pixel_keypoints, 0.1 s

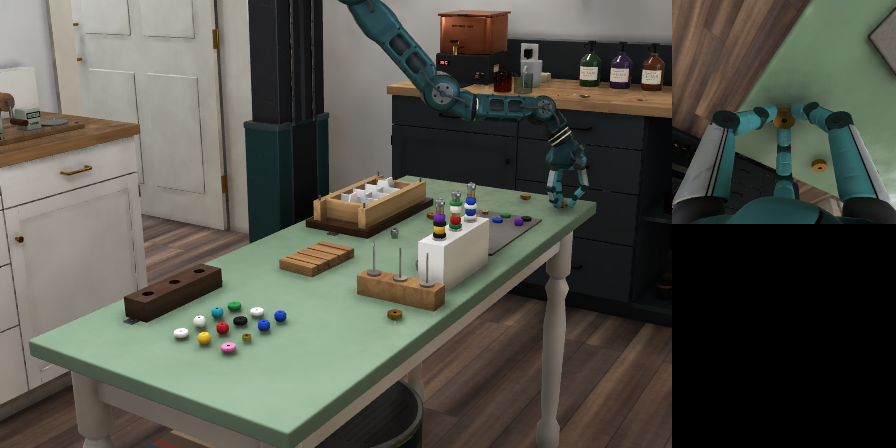R 584 -58 2201, 2 95 30, -90 -11 42, 21, tips 0 -18 152, 16 9 153, -17 10 152. Base. Camera 644, -2 -95 -30

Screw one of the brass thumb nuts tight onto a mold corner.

R728381496730450498720449495t500508497i489493494m510494495 B500500500
